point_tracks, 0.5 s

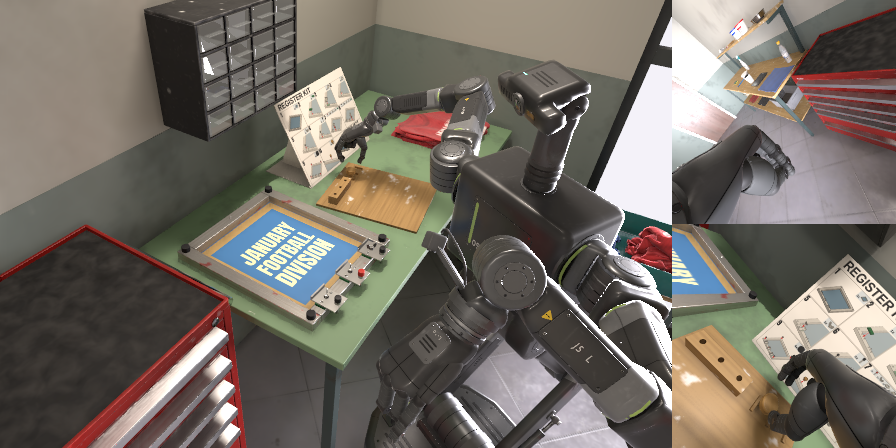R 51 -223 1738, -5 79 61, -98 -15 12, 44, tips 15 17 124, 24 76 125, 7 76 125, -10 41 66, -21 39 60. L 82 225 650, -5 79 61, 87 -27 41, 0, tips 13 -49 121, 21 -45 123, 5 -50 125, -12 -51 122, -28 -88 110. Base. Camera 975, 5 -79 -61
0: (352.5, 126.0, 1.665)
1: (359.2, 159.1, 1.734)
2: (340.9, 156.5, 1.742)
3: (0.015, 0.017, 0.124)
4: (0.024, 0.076, 0.125)
5: (0.007, 0.076, 0.125)
6: (-0.010, 0.041, 0.066)
7: (-0.021, 0.039, 0.060)
10: (412.4, 338.0, 0.577)
11: (405.5, 395.6, 0.654)
12: (392.7, 402.0, 0.646)
13: (0.013, -0.049, 0.121)
14: (0.021, -0.045, 0.123)
15: (0.005, -0.050, 0.125)
16: (-0.012, -0.051, 0.122)
17: (-0.028, -0.088, 0.110)
base: (0.000, 0.000, 0.000)

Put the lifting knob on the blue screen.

0: (353.5, 126.9, 1.674)
1: (360.0, 159.8, 1.744)
2: (341.9, 156.9, 1.753)
7: (-0.021, 0.039, 0.059)
10: (412.4, 338.0, 0.577)
11: (405.6, 395.6, 0.655)
12: (392.4, 402.1, 0.646)
13: (0.021, -0.082, 0.098)
14: (0.019, -0.027, 0.113)
15: (0.005, -0.038, 0.118)
17: (-0.027, -0.087, 0.110)
